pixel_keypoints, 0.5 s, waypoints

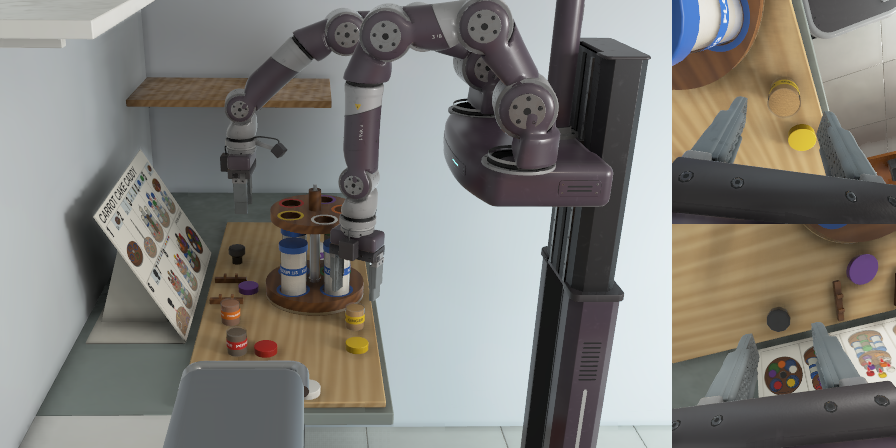R -208 -46 1803, -1 93 37, -5 37 -93, 54. L 38 125 1565, -2 93 37, 88 19 -44, 70. Base. Camera 798, 1 -93 -37

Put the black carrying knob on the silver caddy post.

R399445525398509523403527526 L520510500539602500498586500 B500500500
